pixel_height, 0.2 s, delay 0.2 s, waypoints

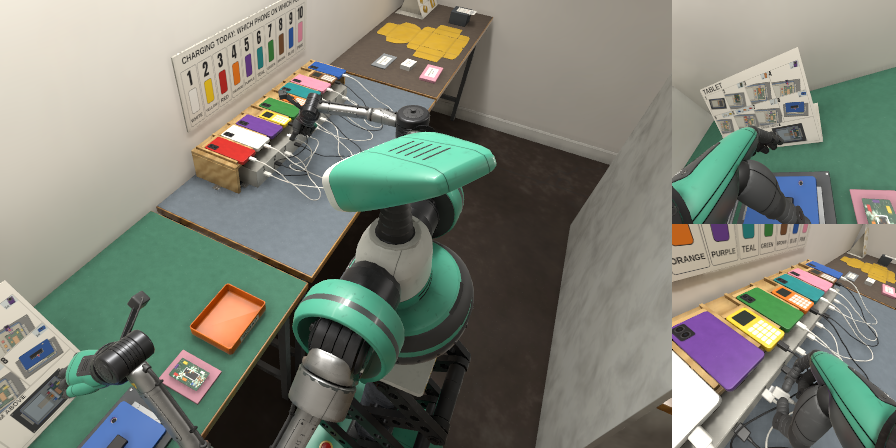R -100 895 1292, -40 91 -7, 21 17 96, 1, tips 17 34 107, 19 56 107, 6 45 62, -10 43 56, -22 42 51. L -383 812 359, 1 98 18, 100 0 -3, 96, tips 15 12 123, 21 -106 124, 4 -106 125, -13 -107 122, -28 -104 102. Base. Camera 1014, 5 72 70, 100 -6 0

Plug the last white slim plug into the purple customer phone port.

R285137113499535500499t504517488i502488493m500500500r500500500l500500500 L108374203 B500500500
